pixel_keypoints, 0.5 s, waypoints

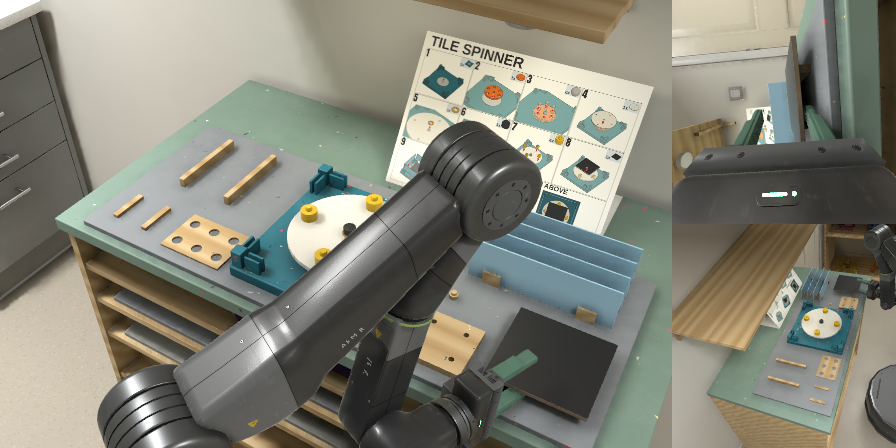R 261 214 1026, 80 -34 49, -4 79 61, 60. Base. Camera 888, -1 -76 -65

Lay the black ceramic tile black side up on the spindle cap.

R626779503690706515683735491 B500500500
